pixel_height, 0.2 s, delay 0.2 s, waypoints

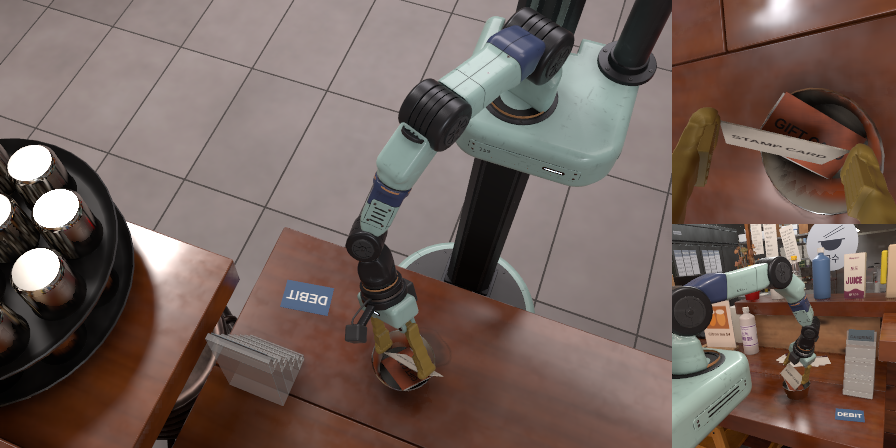R 71 1074 376, 25 85 -47, -62 51 60, 83. Camera 1167, -3 87 50, 100 3 0

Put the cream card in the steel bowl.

R402354093500500501511
